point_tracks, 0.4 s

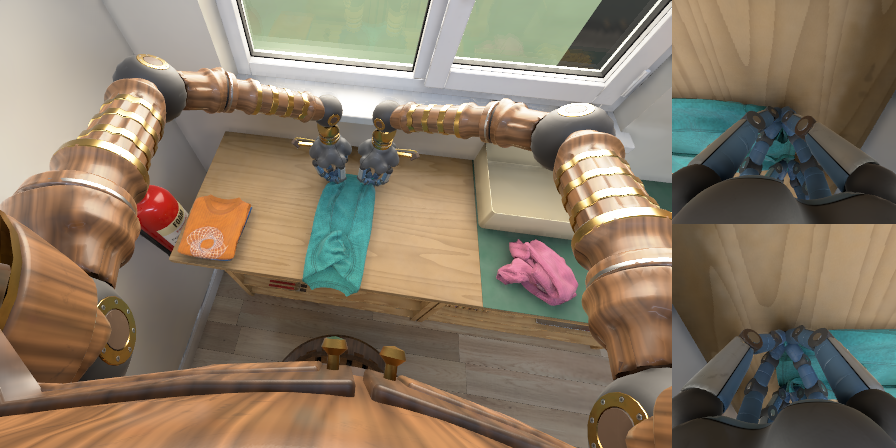R 128 -160 1047, -3 44 90, -81 51 -28, 4, tips 0 -9 179, 12 2 179, 1 15 176, -12 2 179. L -13 -172 1052, 4 46 89, -58 -71 39, 2, tips 0 5 181, 8 -5 181, 1 -17 175, -10 -2 178. Base. Camera 1709, 0 -47 -88
0: (377.2, 155.0, 0.939)
1: (374.5, 175.5, 1.050)
2: (369.0, 178.7, 1.043)
3: (0.000, -0.009, 0.179)
4: (0.012, 0.002, 0.179)
5: (0.001, 0.015, 0.176)
6: (-0.012, 0.002, 0.179)
10: (329.6, 150.8, 0.946)
11: (329.6, 171.8, 1.056)
12: (333.3, 176.0, 1.048)
13: (0.000, 0.005, 0.181)
14: (0.008, -0.005, 0.181)
15: (0.001, -0.017, 0.175)
16: (-0.010, -0.002, 0.178)
base: (0.000, 0.000, 0.000)

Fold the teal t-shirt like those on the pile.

0: (378.4, 149.4, 0.933)
1: (374.5, 168.7, 1.047)
2: (370.0, 171.5, 1.042)
3: (0.000, 0.017, 0.160)
4: (-0.026, 0.000, 0.151)
5: (0.000, -0.015, 0.155)
6: (0.027, 0.000, 0.150)
10: (327.8, 145.2, 0.943)
11: (329.8, 165.0, 1.056)
12: (333.1, 168.7, 1.049)
13: (0.000, -0.027, 0.160)
14: (-0.033, 0.000, 0.148)
15: (0.000, 0.012, 0.155)
16: (0.026, 0.000, 0.150)
